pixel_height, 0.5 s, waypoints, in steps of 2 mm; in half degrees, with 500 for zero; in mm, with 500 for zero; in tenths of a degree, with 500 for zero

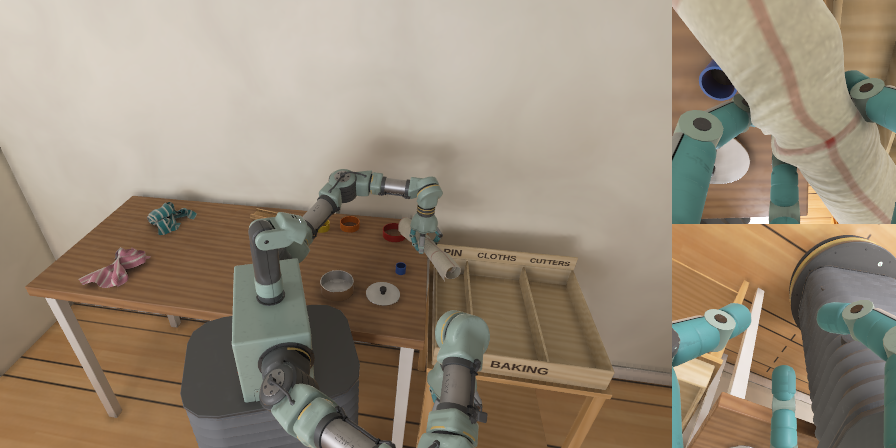R 214 838 535, -1 100 0, -98 -1 18, 49, tips 0 -32 146, 28 16 147, -28 16 146. L 285 921 1219, 0 100 0, 96 0 27, 27, tips 0 45 146, 8 -6 146, -8 -4 146. Base. Camera 1880, -1 55 83, 100 2 0

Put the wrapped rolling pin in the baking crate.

R444411521500500500500t500500500i500500500m500500500 L433253478500528499501t500475493i474517479m528515478 B500500500
